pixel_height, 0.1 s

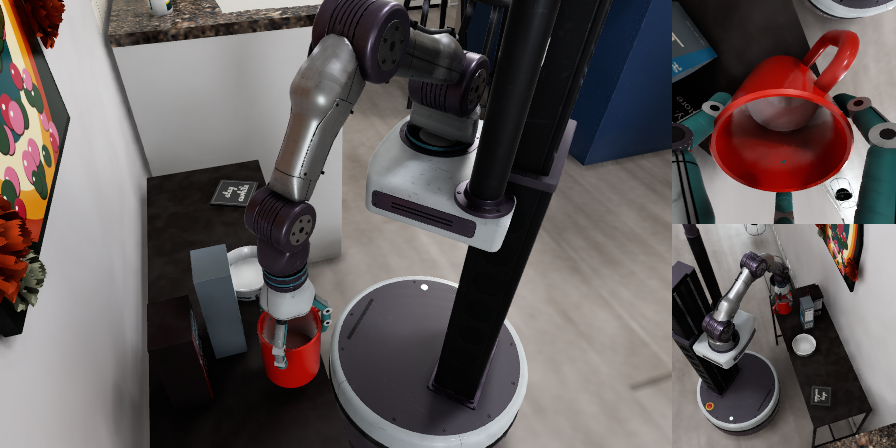R -68 601 426, -1 100 -1, 76 0 -65, 84, tips 0 -51 123, 42 24 123, -41 24 123. Camera 728, 0 67 75, 100 0 0

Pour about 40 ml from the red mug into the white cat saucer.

R296301135498484502486t500538492i456474482m543474482
